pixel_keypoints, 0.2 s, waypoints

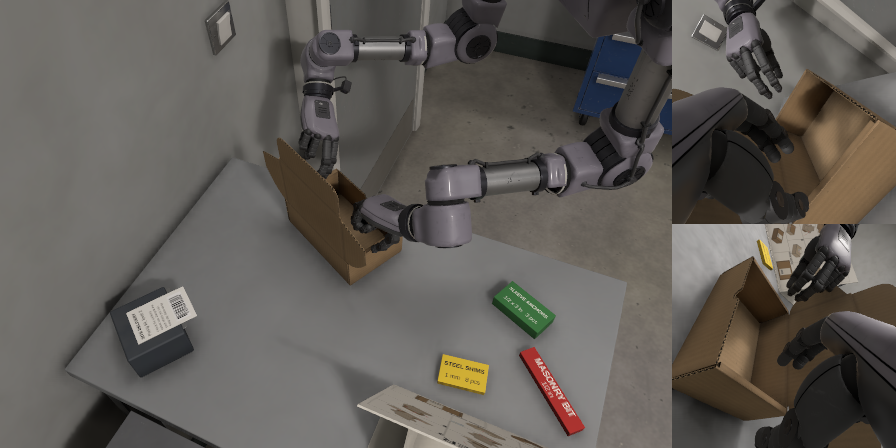R -47 -133 1253, -33 80 50, 38 59 -71, 69, tips 15 10 124, 24 89 125, 5 99 126, -11 40 66, -27 38 60. L 64 22 1123, -40 56 73, 48 80 -35, 39, tips 15 -20 124, 23 -74 125, 5 -74 125, -11 -40 66, -27 -38 59. Base. Camera 1012, -5 -62 -78

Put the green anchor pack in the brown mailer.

R495333500470394499484422502t500500500i500496500m500496500r500500500l500500500 L561462500540536500523496501t500500500i500500500m500500500r500500500l500500500 B500500500
